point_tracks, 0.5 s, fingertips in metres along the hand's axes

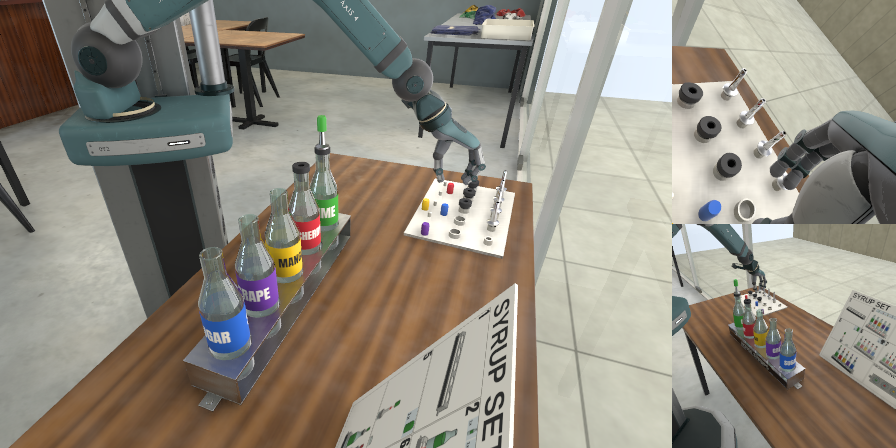R 258 -103 881, 0 84 54, 100 1 -2, 38, tips 15 20 124, 24 73 125, 6 73 125. Base. Camera 506, -1 -84 -54
0: (462.1, 122.2, 0.817)
1: (439.4, 175.7, 0.882)
2: (466.1, 176.0, 0.881)
3 thumb: (0.015, 0.020, 0.124)
4 index: (0.024, 0.073, 0.125)
5 middle: (0.006, 0.073, 0.125)
base: (0.000, 0.000, 0.000)

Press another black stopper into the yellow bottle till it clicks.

0: (476.2, 133.4, 0.868)
1: (454.5, 183.5, 0.932)
2: (479.3, 183.0, 0.933)
